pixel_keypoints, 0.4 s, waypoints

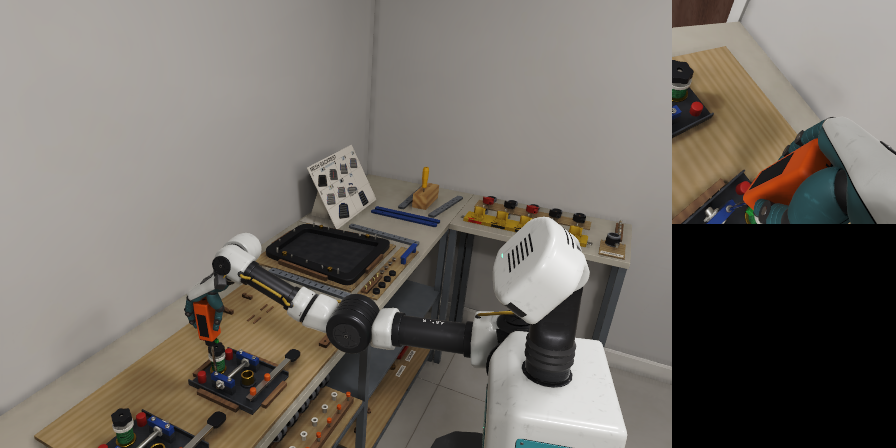R -316 243 1266, 2 92 39, -99 -4 15, 34, tips 24 22 124, 19 73 126, 3 71 125, -12 67 121, -27 69 109. Base. Camera 1773, 2 -91 -42

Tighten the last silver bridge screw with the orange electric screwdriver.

R371567507384633506370630508t492535487i501478494m501491497r501496499l500500500 B500500500
